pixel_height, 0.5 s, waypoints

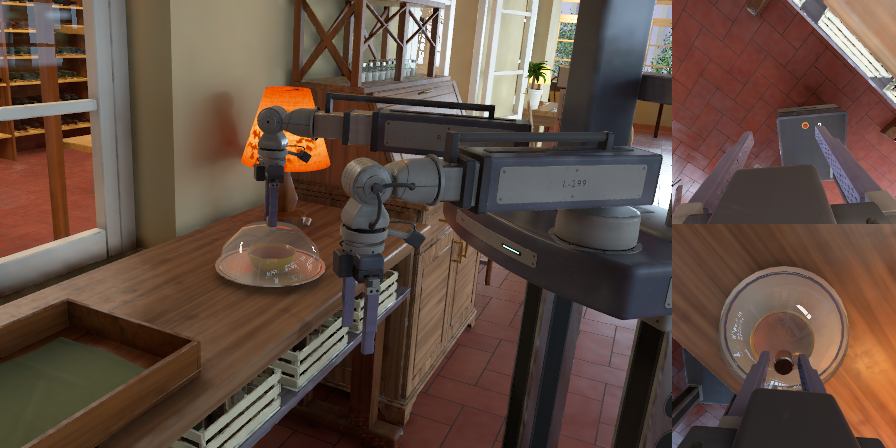R -134 446 1454, 0 100 0, -31 0 95, 36. L 56 446 881, 0 100 0, -31 0 95, 80. Camera 586, 2 30 96, 100 -5 0

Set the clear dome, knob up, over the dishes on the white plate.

R270216144500500500519 L357328144
